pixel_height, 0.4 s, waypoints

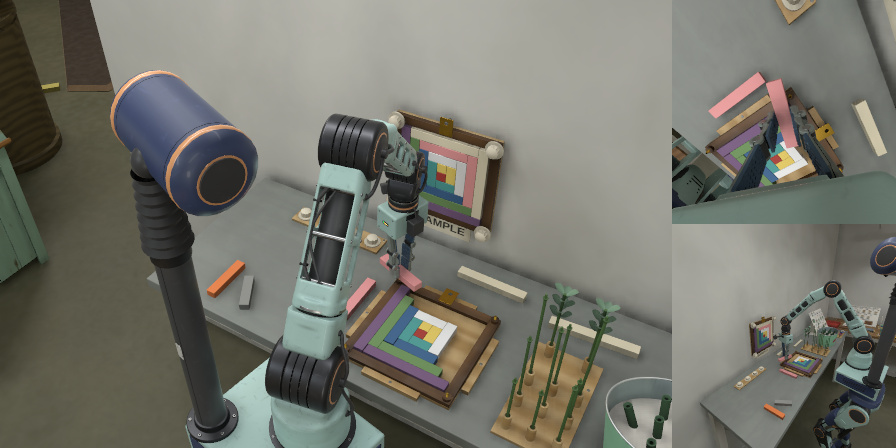R 112 1109 1147, 0 100 0, 79 0 61, 22. Base. Camera 1205, -2 65 76, 100 3 0

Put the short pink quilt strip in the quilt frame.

R439285084500464499491 B500500500
